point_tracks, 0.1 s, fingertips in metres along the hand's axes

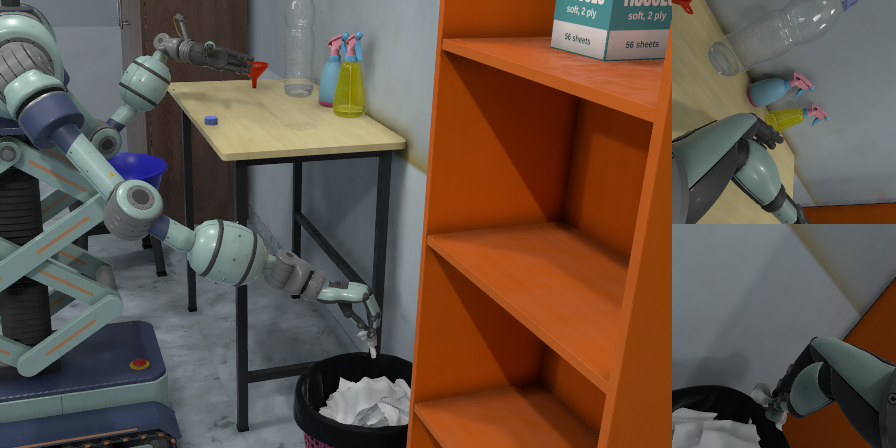R 71 215 1699, 44 86 27, 90 -38 -23, 0, tips 15 39 125, 21 49 125, 4 48 126, -12 47 122. L -278 -445 2152, 50 20 -84, -82 -20 -53, 96, tips 15 12 123, 21 -106 124, 4 -106 125, -13 -107 122. Camera 1265, 3 -93 -35
0: (344.1, 277.9, 1.666)
1: (364.8, 328.3, 1.701)
2: (373.5, 324.9, 1.696)
3 thumb: (0.015, 0.039, 0.125)
4 index: (0.021, 0.049, 0.125)
5 middle: (0.004, 0.048, 0.126)
6 ring: (-0.012, 0.047, 0.122)
10: (212.1, 52.4, 2.253)
11: (209.3, 46.4, 2.121)
12: (248.6, 60.1, 2.183)
13 thumb: (0.015, 0.012, 0.123)
14 index: (0.021, -0.106, 0.124)
15 middle: (0.004, -0.106, 0.125)
16 ring: (-0.013, -0.107, 0.122)

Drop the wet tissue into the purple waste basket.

0: (344.6, 277.7, 1.666)
1: (365.3, 328.1, 1.700)
2: (374.0, 324.7, 1.696)
3 thumb: (0.019, 0.072, 0.108)
4 index: (0.019, 0.032, 0.117)
5 middle: (0.005, 0.041, 0.121)
6 ring: (-0.013, 0.051, 0.123)
10: (212.1, 52.5, 2.253)
11: (209.3, 46.5, 2.121)
12: (248.6, 60.1, 2.183)
